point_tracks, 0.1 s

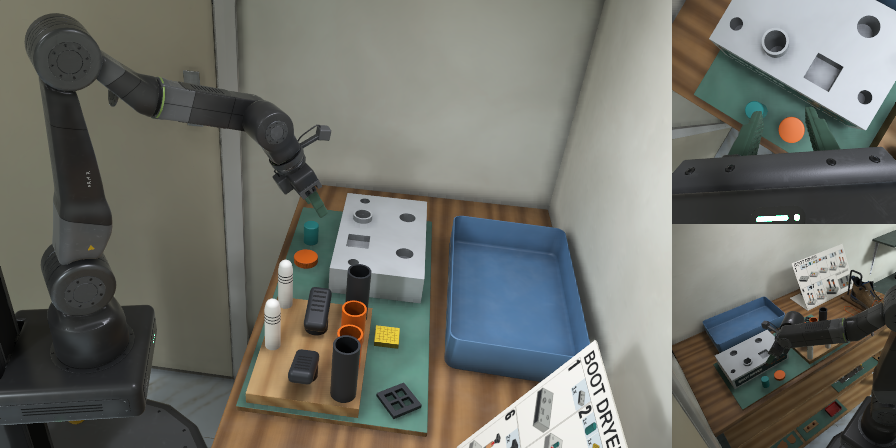R -43 -42 1371, 37 63 68, 46 51 -73, 49. Base. Camera 1673, 5 -83 -55
0: (290.6, 163.3, 1.290)
1: (307.3, 195.1, 1.396)
2: (321.7, 211.1, 1.346)
base: (0.000, 0.000, 0.000)

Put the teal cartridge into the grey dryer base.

0: (290.4, 163.5, 1.291)
1: (307.4, 195.3, 1.397)
2: (321.7, 211.2, 1.347)
